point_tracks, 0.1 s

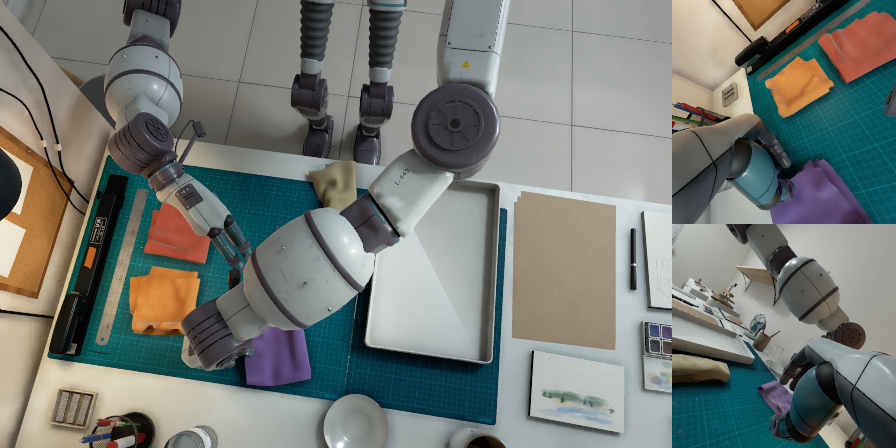R -191 45 946, 31 64 70, 54 49 -68, 50, tips 21 23 153, 30 93 155, 6 93 155. L -193 250 965, 40 38 83, 92 -21 -34, 20, tips 21 -38 153, 30 -78 155, 6 -78 155. Base. Camera 1038, 1 -29 -96
0: (203.5, 204.9, 0.862)
1: (227.4, 237.5, 0.970)
2: (242.4, 256.8, 0.922)
3: (0.021, 0.023, 0.153)
4: (0.030, 0.093, 0.155)
5: (0.006, 0.093, 0.155)
10: (196.5, 340.3, 0.865)
11: (244.4, 350.5, 0.958)
12: (226.9, 352.9, 0.972)
13: (0.021, -0.038, 0.153)
14: (0.030, -0.078, 0.155)
15: (0.006, -0.078, 0.155)
base: (0.000, 0.000, 0.000)

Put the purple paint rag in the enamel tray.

0: (203.5, 205.0, 0.862)
1: (227.4, 237.5, 0.970)
2: (242.4, 256.8, 0.922)
3: (0.021, 0.022, 0.153)
10: (196.1, 336.3, 0.850)
11: (242.4, 350.2, 0.943)
12: (222.8, 352.4, 0.956)
13: (0.021, -0.036, 0.153)
14: (0.030, -0.079, 0.155)
15: (0.006, -0.080, 0.155)
